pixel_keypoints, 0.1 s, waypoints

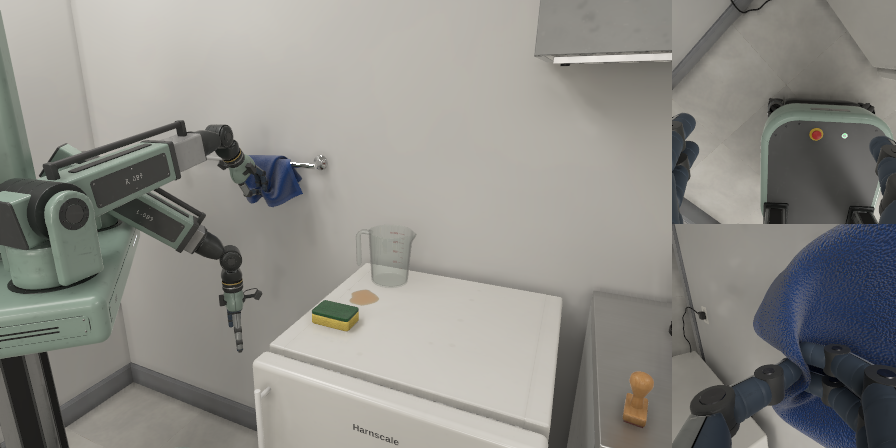R -240 -97 1409, 30 56 77, 35 -82 46, 0, tips 0 4 141, 12 18 145, -12 16 145. L -297 330 1368, 1 96 29, 30 28 -91, 126, tips 0 75 145, 12 -74 147, -12 -74 147. Camera 1379, -1 -96 -29

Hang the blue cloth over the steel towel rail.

R406416505t500522483i500479491m500479491 L398608500
